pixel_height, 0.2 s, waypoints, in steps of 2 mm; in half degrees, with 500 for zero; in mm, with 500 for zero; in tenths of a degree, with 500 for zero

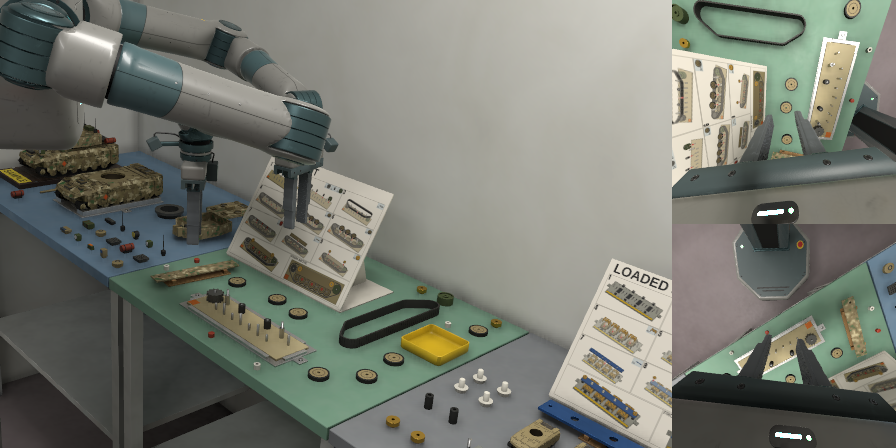R -246 646 1626, 0 100 0, -7 0 100, 46. L -38 645 1754, 0 100 0, -52 0 -86, 40. Base. Camera 1658, 3 35 94, 100 -8 0

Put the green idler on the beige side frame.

R193233506 L295219506 B522463567
